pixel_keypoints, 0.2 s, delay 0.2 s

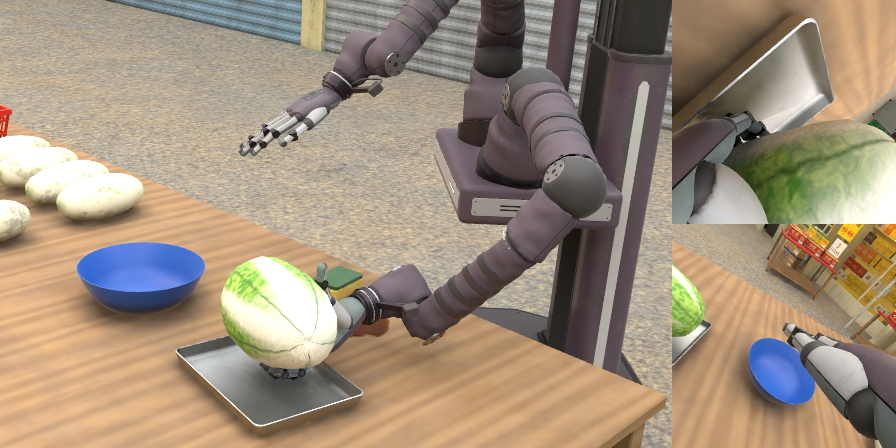R -59 -116 1886, -13 96 27, -88 2 -47, 32, tips 61 118 83, 27 159 110, 4 170 117, -18 161 111, -40 133 100. L -72 148 1552, -70 -31 -64, 43 -90 -3, 114, tips 15 48 119, 21 -133 124, 4 -133 124, -13 -134 119, -31 -133 100. Camera 803, 5 -94 -35

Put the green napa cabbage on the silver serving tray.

R464308547465397544441392547t500500500i501500501m501499501r500500500l500502497 L504644499460577494435692505t499500501i500500500m500519502r500509504l501502502
